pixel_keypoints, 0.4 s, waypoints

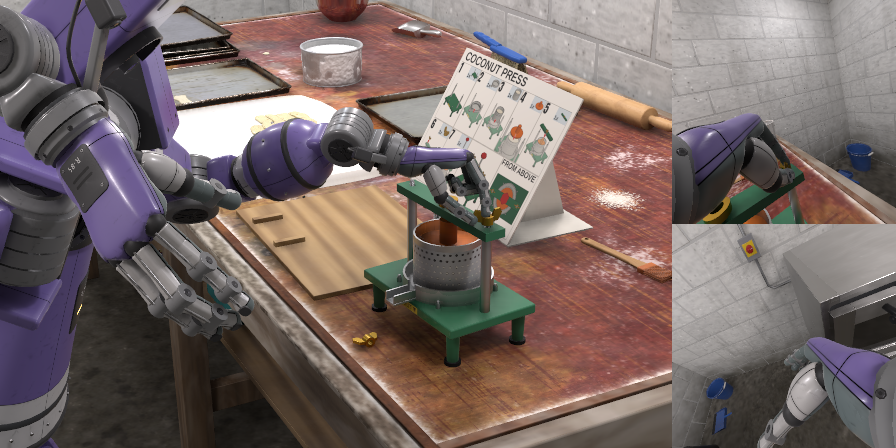R -80 20 847, 75 43 51, 11 68 -73, 96, tips 15 -12 123, 21 106 124, 4 106 125, -13 107 122. L 207 -16 1642, 52 85 1, -85 52 2, 0, tips 16 -36 124, 16 -57 125, 6 -45 63, -10 -43 56. Base. Camera 1678, -3 -92 -40

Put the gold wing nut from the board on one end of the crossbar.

R261432500 L604373509633487503646477501t503477491i503520491m500500500r500501500 B500500500
